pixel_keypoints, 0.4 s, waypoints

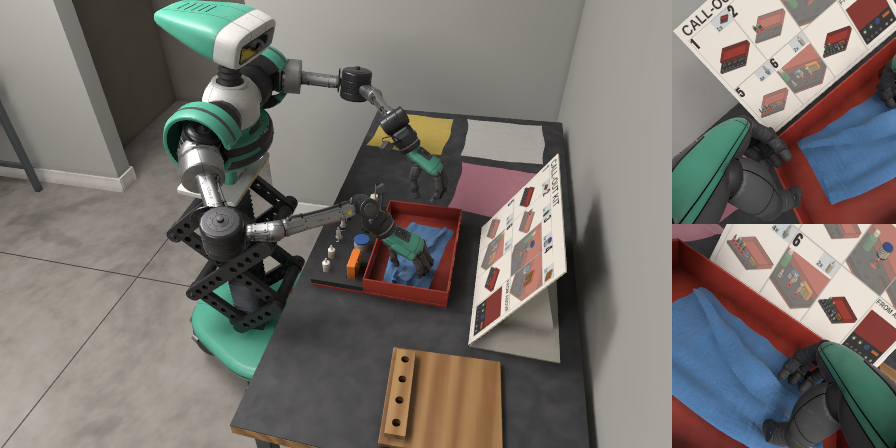R 188 103 1365, 9 72 69, 96 13 -25, 50, tips 15 14 124, 21 77 125, 4 80 125, -12 76 121, -28 78 110. L 245 -76 1456, 3 83 56, -90 -23 38, 30, tips 15 -24 125, 21 -69 125, 4 -70 125, -12 -70 121, -28 -72 110. Base. Camera 975, -5 -78 -63

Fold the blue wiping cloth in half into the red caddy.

R572502492560550492584555493t500503500i500499500m500498500r500497500l500497500 L591398500579454500597460500t500499500i500501500m500500500r500500500l500500500 B500500500
